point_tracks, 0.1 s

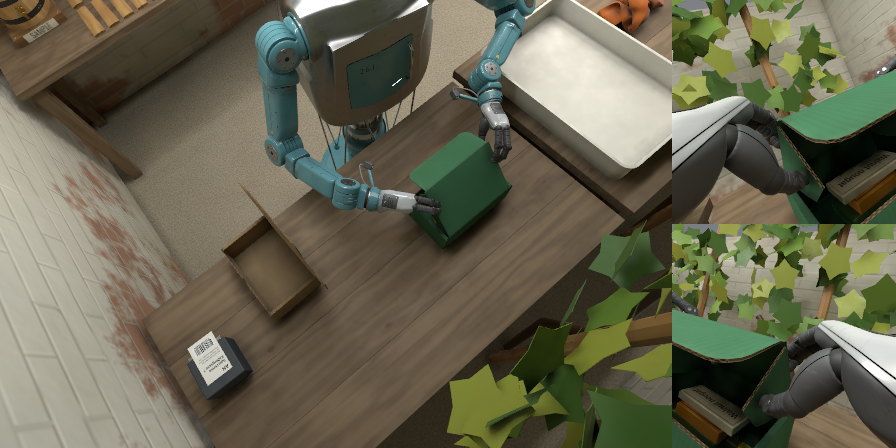R 246 -52 1070, 84 9 54, 51 23 -83, 46, tips 16 16 125, 21 77 125, 4 77 125. L 417 -189 1099, -5 91 40, -29 -40 87, 46, tips 16 -16 124, 21 -77 126, 4 -77 125. Base. Camera 1927, -11 -36 -93
0: (393.0, 197.8, 1.005)
1: (419.0, 201.0, 1.097)
2: (436.4, 205.7, 1.042)
3: (0.016, 0.016, 0.125)
4: (0.021, 0.077, 0.125)
5: (0.004, 0.077, 0.125)
10: (497.2, 108.6, 1.051)
11: (480.3, 150.8, 1.128)
12: (495.4, 156.8, 1.071)
13: (0.016, -0.016, 0.124)
14: (0.021, -0.077, 0.126)
15: (0.004, -0.077, 0.125)
base: (0.000, 0.000, 0.000)

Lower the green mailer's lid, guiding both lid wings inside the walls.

0: (391.1, 198.4, 0.994)
1: (416.0, 201.0, 1.090)
2: (435.4, 206.8, 1.030)
3: (0.016, 0.010, 0.124)
4: (0.021, 0.083, 0.125)
5: (0.004, 0.084, 0.125)
10: (497.2, 108.8, 1.051)
11: (480.3, 151.0, 1.128)
12: (495.4, 157.0, 1.071)
13: (0.017, -0.016, 0.124)
